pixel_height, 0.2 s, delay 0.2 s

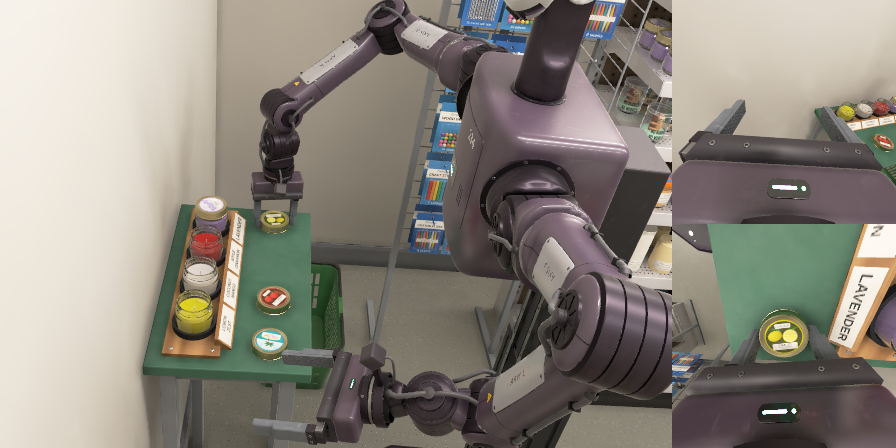R -30 988 1309, 0 100 0, -98 0 -21, 68. L 7 750 619, -93 27 24, 24 -2 97, 110. Base. Camera 1003, 7 60 80, 99 -11 0

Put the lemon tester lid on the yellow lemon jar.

R273209046500500500490 L277389252 B500500500
